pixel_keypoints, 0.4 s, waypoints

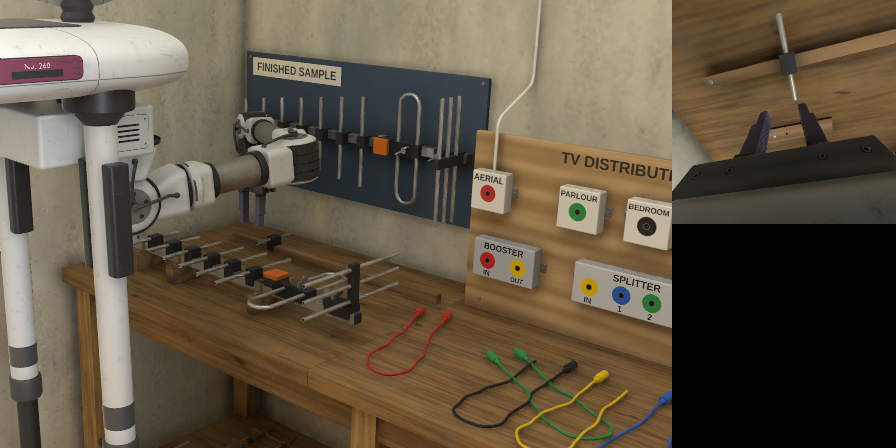R -200 -12 2120, -3 96 26, 76 19 -63, 40. Base. Camera 665, 3 -96 -27

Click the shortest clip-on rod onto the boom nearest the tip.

R437430516428499516446506516 B500500500
